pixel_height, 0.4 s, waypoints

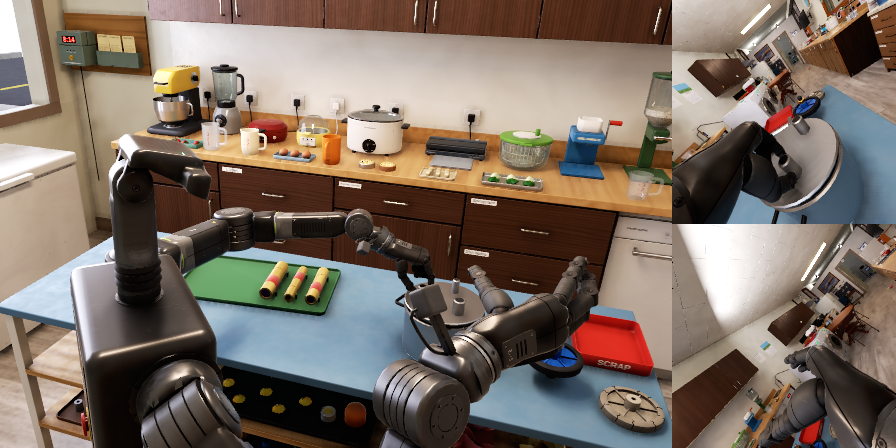R 233 298 562, 25 -12 96, 94 -22 -27, 96, tips 15 -12 123, 21 106 124, 4 106 125, -13 107 122, -28 104 102. L 228 665 1149, 33 94 -11, -92 34 17, 8, tips 15 -30 124, 15 -63 125, 7 -45 63, -10 -43 56, -22 -42 51. Base. Camera 821, 1 40 92, 100 -3 0

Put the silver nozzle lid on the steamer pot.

R526270523500500500500 L420292144500501499492t501484495i503520493m500500500r500500500l501500500 B500500500
